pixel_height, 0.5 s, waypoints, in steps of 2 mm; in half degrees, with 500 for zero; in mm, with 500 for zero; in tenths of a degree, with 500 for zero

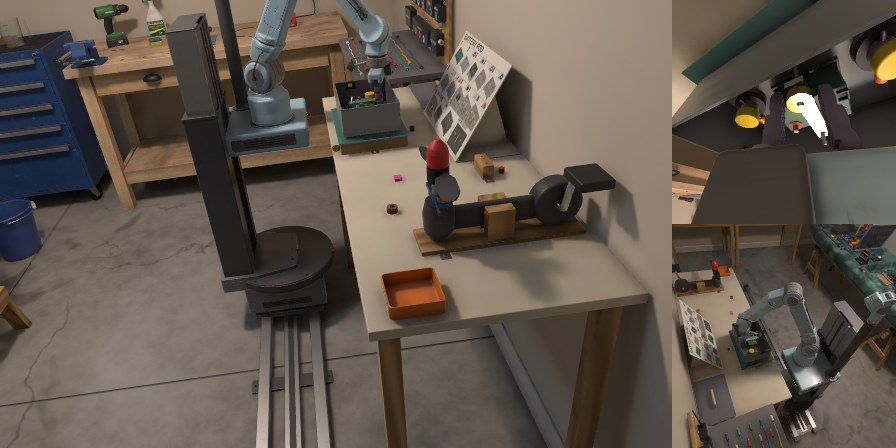R 78 589 1749, -1 100 0, -20 0 -98, 32. Base. Camera 1539, -6 52 85, 99 11 0

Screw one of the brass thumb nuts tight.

R374092475501372500500 B500500500
